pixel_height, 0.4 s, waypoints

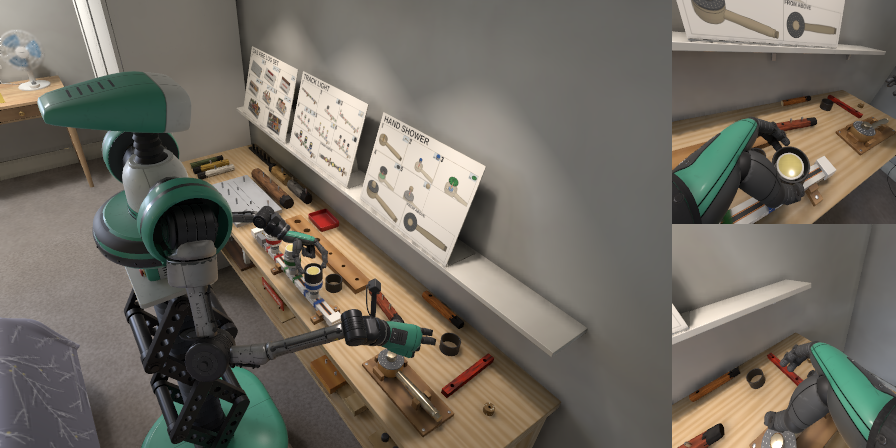R 199 889 787, 27 71 65, 93 -3 -35, 68, tips 15 5 124, 24 89 125, 7 89 125, -10 40 66, -21 39 59. L -66 943 1097, 29 73 -63, -92 3 -39, 57, tips 17 -9 124, 25 -81 125, 7 -81 125, -10 -43 56, -22 -42 51. Base. Camera 1096, 0 58 82, 100 -1 0

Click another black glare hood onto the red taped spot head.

R397316195490466499501t500500500i500500500m500500500r500500500l499500499 L304245182498478498511t498504500i499495500m500494500r500502506l500502504 B500500500
